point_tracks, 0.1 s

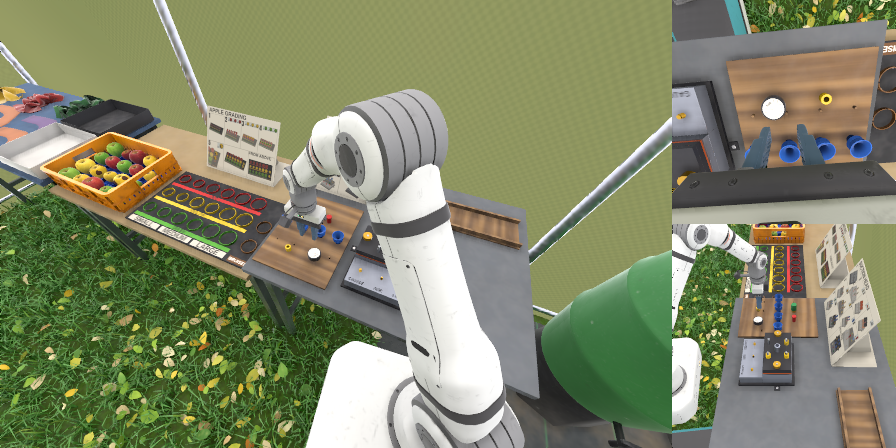R -87 30 776, 1 65 76, -91 -30 27, 33. Base. Camera 737, 0 -64 -76
0: (303.6, 206.1, 0.685)
1: (315.1, 235.3, 0.769)
2: (300.1, 230.0, 0.784)
base: (0.000, 0.000, 0.000)

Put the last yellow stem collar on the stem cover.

0: (288.7, 207.6, 0.705)
1: (301.3, 235.9, 0.790)
2: (286.9, 230.6, 0.804)
